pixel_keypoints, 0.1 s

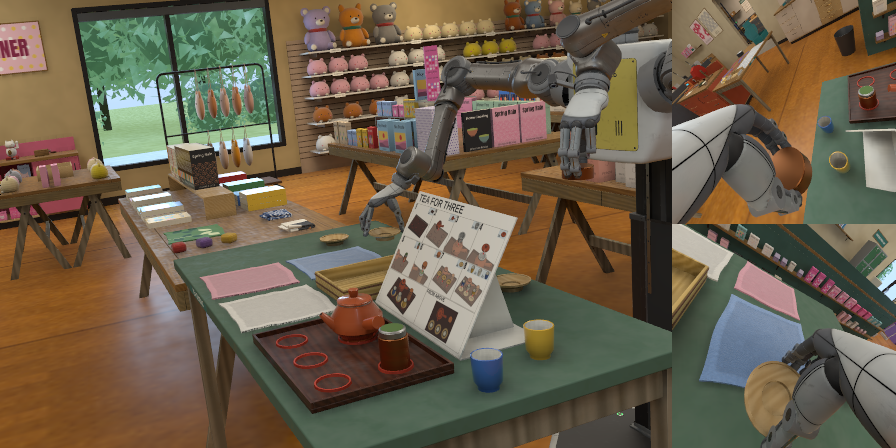R 149 19 2221, 9 97 21, -99 7 7, 96, tips 9 -7 134, 25 108 136, 6 103 135, -11 102 131. L 460 -109 1365, 10 97 21, 53 -23 82, 51, tips 13 -15 134, 26 -82 135, 7 -83 135, -11 -47 60. Base. Camera 593, -11 -97 -21

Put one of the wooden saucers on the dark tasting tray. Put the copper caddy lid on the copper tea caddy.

R544451499562506500530509499t498506501i500500500m500494500r500500500 L735321499741411495733419504t499481497i499510498m500507499r500500500 B526502500
